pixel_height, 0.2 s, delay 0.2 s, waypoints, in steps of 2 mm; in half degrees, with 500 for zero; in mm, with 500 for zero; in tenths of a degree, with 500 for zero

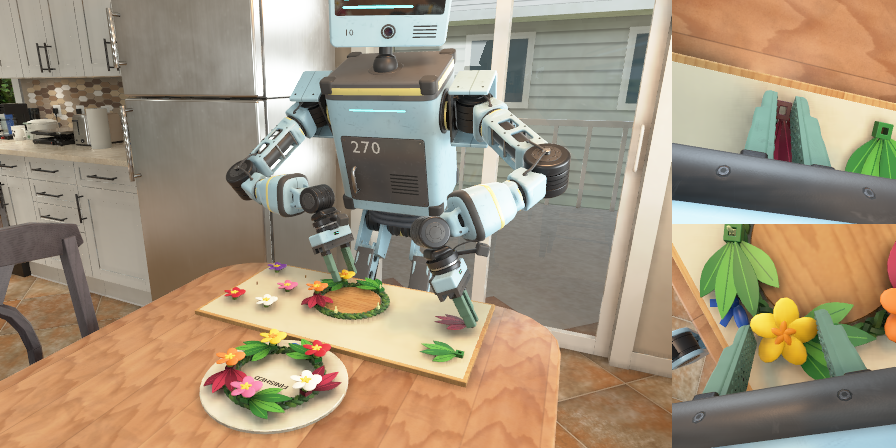R 18 480 1122, 33 89 -30, -68 1 -73, 52. L 285 490 893, 43 88 -20, -44 1 -90, 14. Base. Camera 1264, 0 29 96, 100 1 0

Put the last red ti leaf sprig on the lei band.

R343273392500499501512 L460297410501529499499 B500500500
